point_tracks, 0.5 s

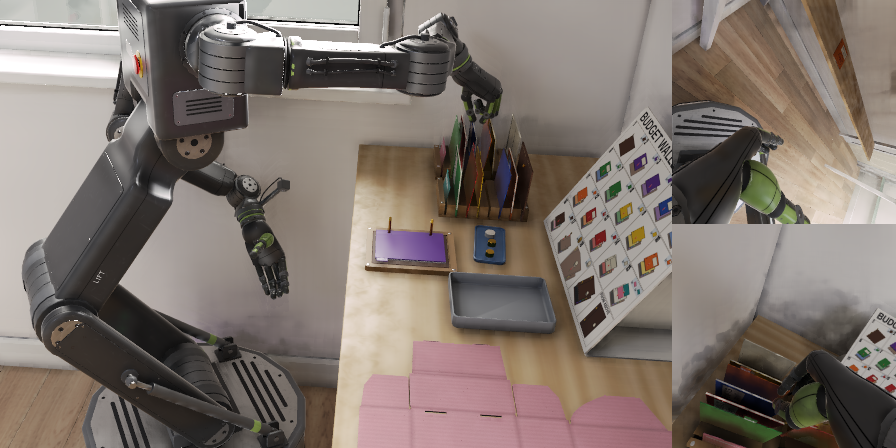R 305 -228 1765, -2 76 65, 98 13 -11, 0, tips 16 37 124, 16 57 126, 7 44 75, -10 40 66, -22 39 60. L -146 105 1795, 1 57 -82, -51 -70 -50, 96, tips 15 12 123, 21 -106 124, 4 -106 125, -13 -107 122, -28 -104 102. Base. Camera 1616, 3 -86 -51
0: (485.0, 67.5, 1.687)
1: (472.3, 116.2, 1.766)
2: (481.7, 117.3, 1.764)
3: (0.016, 0.037, 0.124)
4: (0.016, 0.057, 0.126)
5: (0.007, 0.044, 0.075)
6: (-0.010, 0.040, 0.066)
7: (-0.022, 0.039, 0.060)
10: (270.9, 238.9, 1.893)
11: (253.2, 253.2, 1.766)
12: (282.5, 288.9, 1.824)
13: (0.015, 0.012, 0.123)
14: (0.021, -0.106, 0.124)
15: (0.004, -0.106, 0.125)
16: (-0.013, -0.107, 0.122)
17: (-0.028, -0.104, 0.102)
base: (0.000, 0.000, 0.000)

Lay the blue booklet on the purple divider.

0: (485.0, 68.8, 1.691)
1: (473.0, 117.5, 1.771)
2: (482.3, 118.3, 1.769)
7: (-0.021, 0.039, 0.060)
10: (270.8, 238.9, 1.893)
11: (253.1, 253.2, 1.766)
12: (282.4, 288.9, 1.823)
